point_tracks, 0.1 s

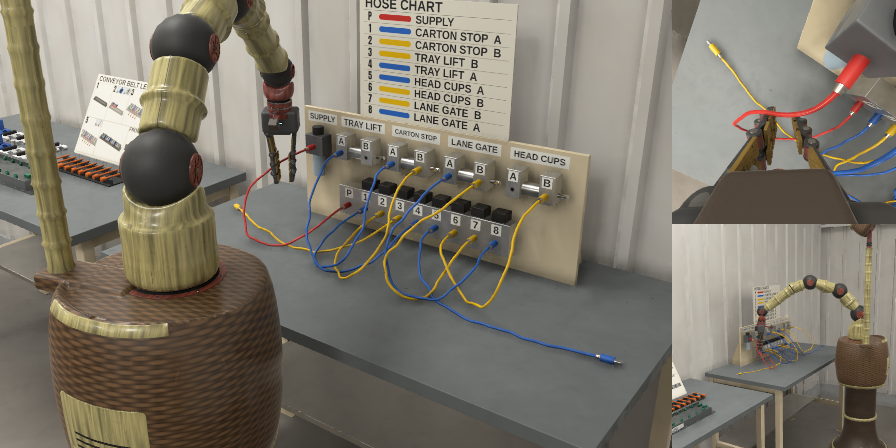R -136 -133 2007, 3 89 46, 100 2 -10, 25. Base. Camera 805, -2 -92 -38
0: (280.5, 129.8, 1.952)
1: (274.9, 172.7, 2.009)
2: (291.9, 172.9, 2.005)
base: (0.000, 0.000, 0.000)

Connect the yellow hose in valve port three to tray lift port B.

0: (270.2, 137.9, 1.979)
1: (264.2, 180.4, 2.033)
2: (281.2, 179.6, 2.036)
